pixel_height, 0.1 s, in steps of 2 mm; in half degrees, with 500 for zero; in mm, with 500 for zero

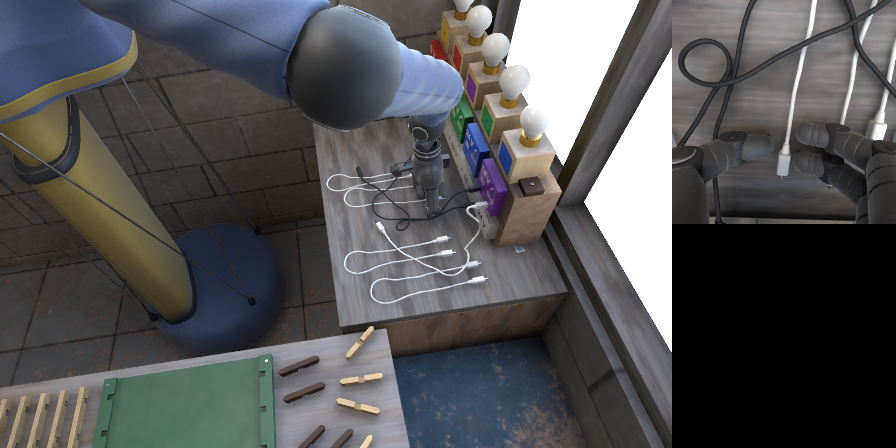R 143 898 701, 7 100 0, -9 0 100, 20, tips 0 -22 159, 15 20 160, -15 20 160. Camera 1683, -8 81 58, 100 10 0

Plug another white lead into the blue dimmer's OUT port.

R430200392500500500501t500500500i500500500m500500500
